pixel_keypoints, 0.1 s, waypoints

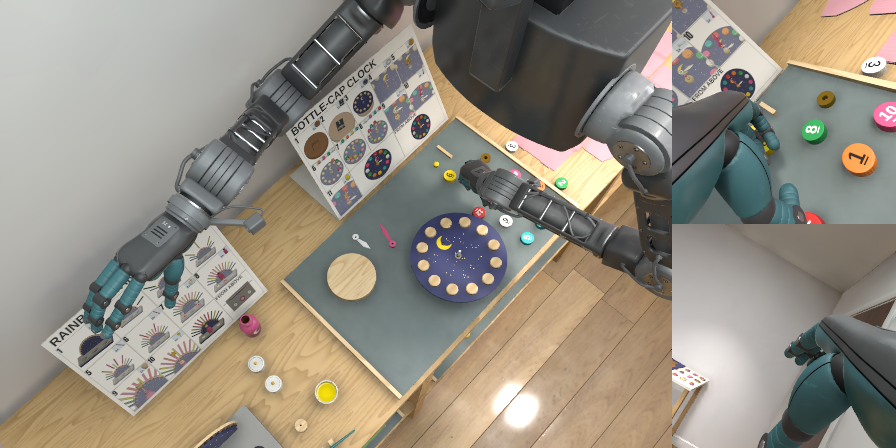R -267 122 837, -35 86 39, -49 19 -85, 96, tips 15 -12 123, 21 106 124, 4 106 125, -13 107 122. L 350 -86 1533, 8 41 91, 37 84 -41, 25, tips 17 -19 106, 16 -75 107, 7 -44 74, -10 -40 66. Base. Camera 1439, -8 -41 -91

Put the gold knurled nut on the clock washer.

R325520501334613501270652501t500500500i500500500r500500500 L654369537652415535640398533t500500500i501501500m500500500r500500500 B500500500
